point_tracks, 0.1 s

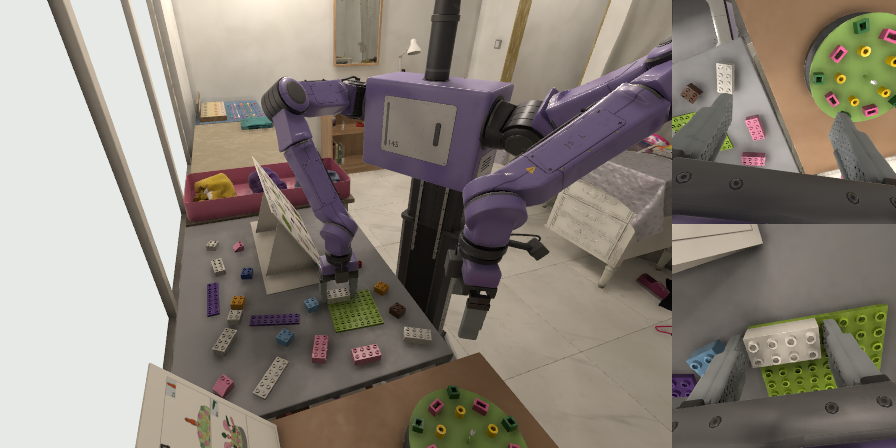R 5 193 911, -1 85 53, 97 -12 20, 72. L 227 150 582, 0 85 52, -19 51 -84, 94. Base. Camera 667, 0 -85 -53
0: (337.4, 258.4, 0.847)
1: (320.6, 295.3, 0.901)
2: (353.0, 290.0, 0.920)
10: (478.4, 253.4, 0.519)
11: (467.7, 333.4, 0.534)
12: (458.8, 286.1, 0.630)
base: (0.000, 0.000, 0.000)

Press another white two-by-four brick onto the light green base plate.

0: (337.4, 256.0, 0.843)
1: (320.5, 293.2, 0.897)
2: (353.1, 287.9, 0.916)
10: (478.4, 253.4, 0.519)
11: (467.8, 333.3, 0.534)
12: (458.9, 286.0, 0.630)
